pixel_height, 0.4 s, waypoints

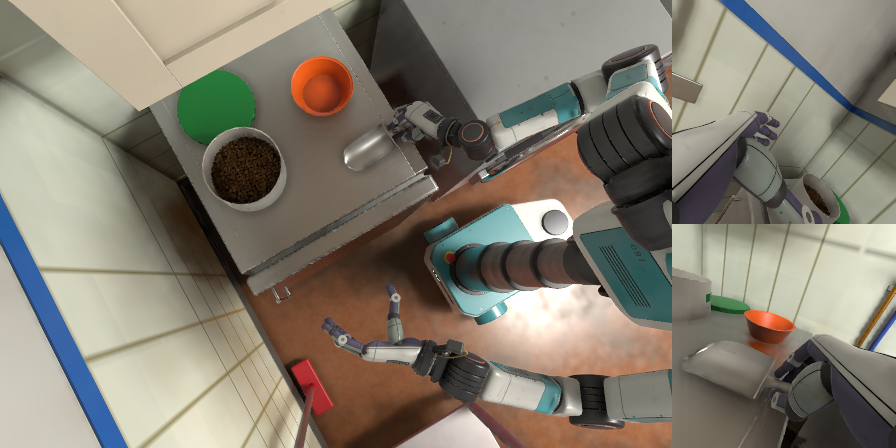R 155 1179 377, -47 88 -3, -55 -27 79, 15, tips 15 32 122, 24 63 123, 6 61 123, -8 31 78, -18 32 70. L 40 890 -51, -48 26 84, 88 13 46, 93, tips 20 20 118, 24 -117 111, 5 -107 122, -13 -105 120, -28 -102 98. Camera 1207, 0 99 11, 100 0 0

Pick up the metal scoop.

R395129027500500500499t500499500i500496499m500499500r500500499l500500500 L356307317500500499500t500500500i500500500m500500500r501500500
